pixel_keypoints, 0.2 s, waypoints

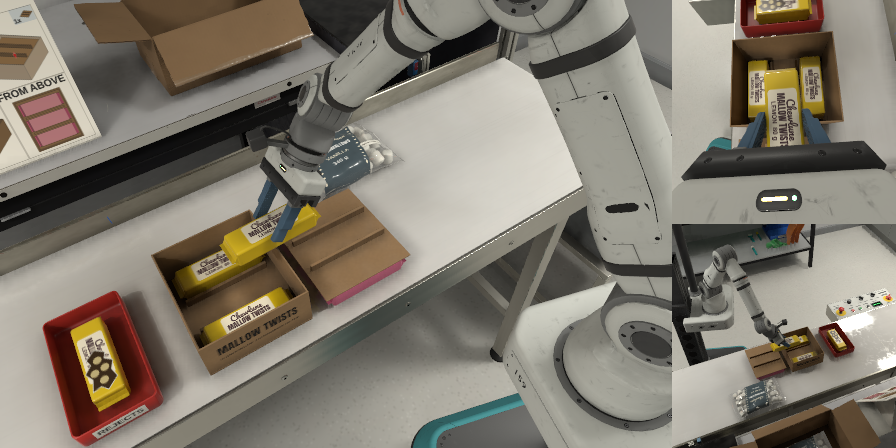R -110 -1 849, -43 80 43, -55 -60 57, 51. Base. Camera 784, -5 -66 -75

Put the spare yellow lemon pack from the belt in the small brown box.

R431428480412538482395501480 B500500500
